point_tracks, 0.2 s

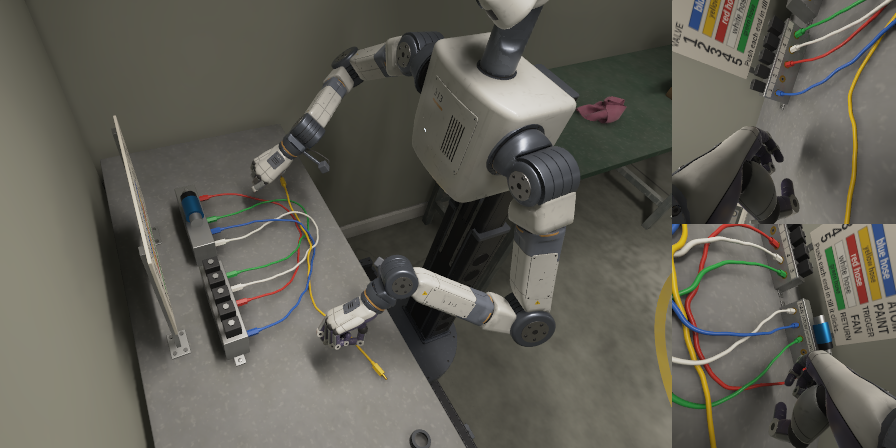R -211 -118 1324, -41 30 86, -64 58 -51, 14, tips 18 27 107, 17 67 108, 7 43 74, -10 40 66, -21 39 60. L 11 276 1020, -7 91 41, 100 3 9, 14, tips 17 -26 106, 17 -67 108, 6 -44 74, -10 -40 66, -21 -39 60. Base. Camera 1026, 9 -64 -76
0: (274.6, 165.7, 1.221)
1: (266.8, 179.6, 1.333)
2: (258.4, 185.7, 1.316)
3: (0.018, 0.027, 0.107)
4: (0.017, 0.067, 0.108)
5: (0.007, 0.043, 0.074)
6: (-0.010, 0.040, 0.066)
7: (-0.021, 0.039, 0.060)
10: (344.0, 300.9, 0.970)
11: (347.4, 345.6, 1.021)
12: (332.4, 345.5, 1.018)
13: (0.017, -0.026, 0.106)
14: (0.017, -0.067, 0.108)
15: (0.006, -0.044, 0.074)
16: (-0.010, -0.040, 0.066)
17: (-0.021, -0.039, 0.060)
base: (0.000, 0.000, 0.000)

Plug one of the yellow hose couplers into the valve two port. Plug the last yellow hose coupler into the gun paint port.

0: (278.2, 164.5, 1.234)
1: (272.1, 176.7, 1.349)
2: (262.7, 181.6, 1.334)
4: (0.017, 0.068, 0.108)
10: (349.9, 303.9, 0.975)
11: (357.1, 348.3, 1.024)
12: (342.4, 350.5, 1.018)
13: (0.017, -0.027, 0.106)
17: (-0.021, -0.039, 0.059)
